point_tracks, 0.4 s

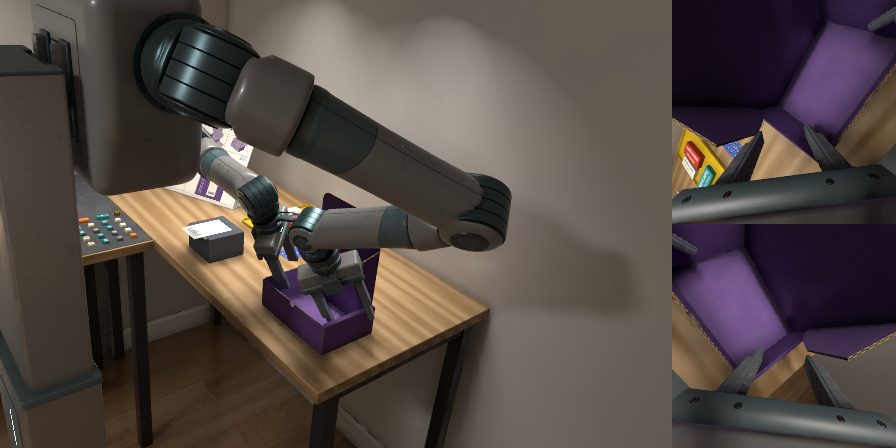R 33 205 1220, 31 75 58, 95 -27 -16, 76. L -117 115 1377, 19 68 71, -19 73 -65, 75. Base. Camera 766, 10 -90 -42
0: (332.8, 278.8, 1.150)
1: (329.3, 322.2, 1.227)
2: (371.2, 311.4, 1.212)
10: (274.3, 237.4, 1.292)
11: (282.5, 285.1, 1.346)
12: (292.0, 254.6, 1.408)
base: (0.000, 0.000, 0.000)

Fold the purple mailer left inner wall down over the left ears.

0: (327.1, 281.6, 1.156)
1: (332.3, 329.3, 1.218)
2: (364.6, 308.6, 1.227)
10: (274.0, 243.2, 1.287)
11: (277.6, 285.3, 1.359)
12: (296.7, 259.3, 1.397)
